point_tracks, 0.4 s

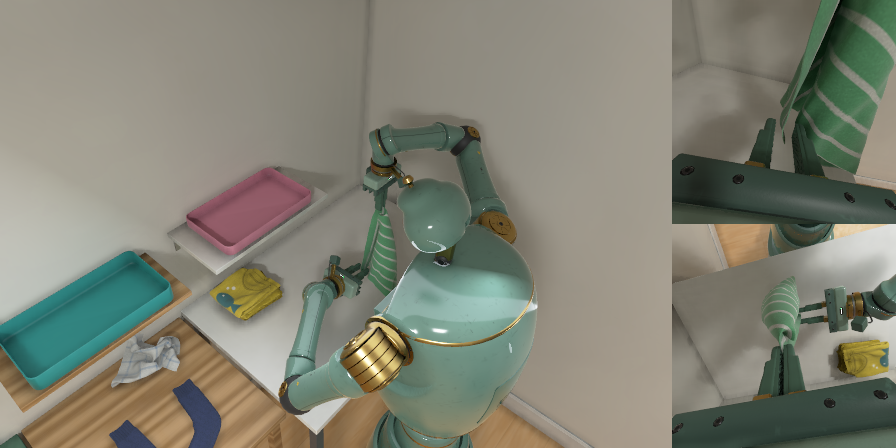R 124 -54 1449, 0 74 67, -66 50 -56, 3. L 79 141 1595, 63 -29 72, 76 45 -47, 22. Base. Camera 2106, 1 -74 -67
0: (382.0, 169.1, 1.369)
1: (381.7, 202.0, 1.455)
2: (376.7, 205.8, 1.443)
10: (336.2, 283.3, 1.508)
11: (365.7, 272.0, 1.585)
12: (355.1, 265.4, 1.605)
base: (0.000, 0.000, 0.000)

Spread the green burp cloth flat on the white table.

0: (382.0, 169.1, 1.369)
1: (381.4, 202.2, 1.455)
2: (377.0, 205.6, 1.443)
10: (336.3, 283.2, 1.509)
11: (365.7, 271.9, 1.586)
12: (355.2, 265.3, 1.606)
